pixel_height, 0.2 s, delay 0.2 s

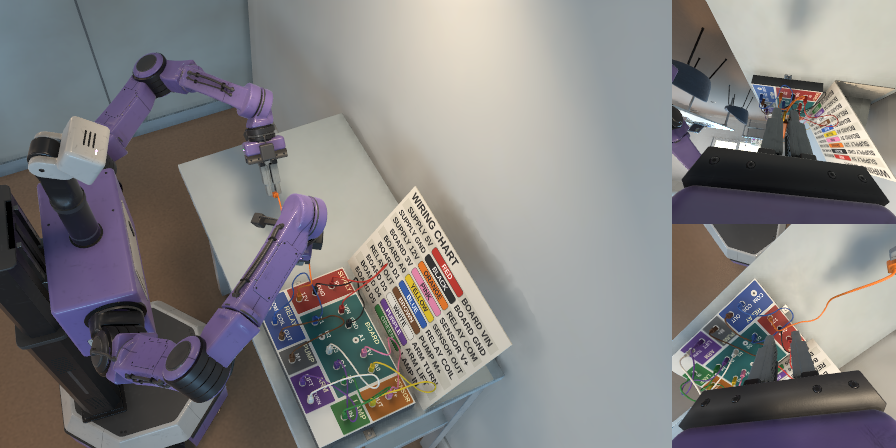R -5 1218 686, -4 99 16, 5 -16 99, 22. L -70 1260 886, 23 71 -67, 95 0 32, 10. Base. Camera 1454, 5 84 53, 100 -6 0

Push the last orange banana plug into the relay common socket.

R286211282527567534499 L272188193500500500490 B500500500
